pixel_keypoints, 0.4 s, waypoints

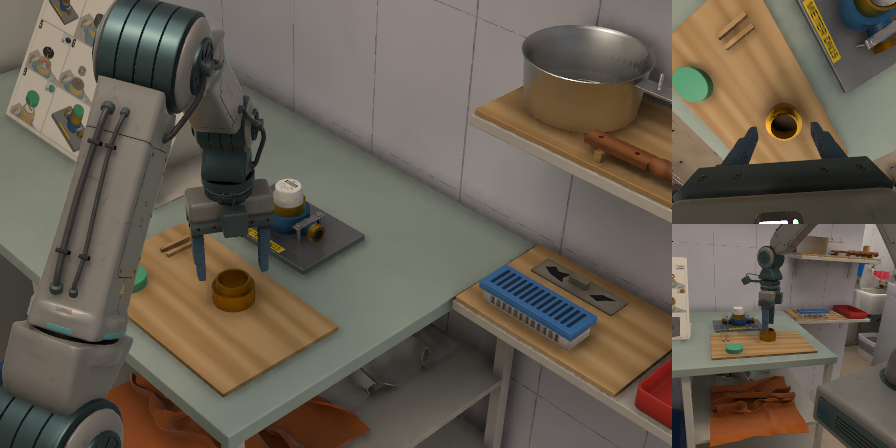R -142 57 1533, -1 83 56, 96 -14 22, 75. Base. Camera 1786, 2 -82 -57

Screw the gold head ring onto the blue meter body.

R394486514 B500500500
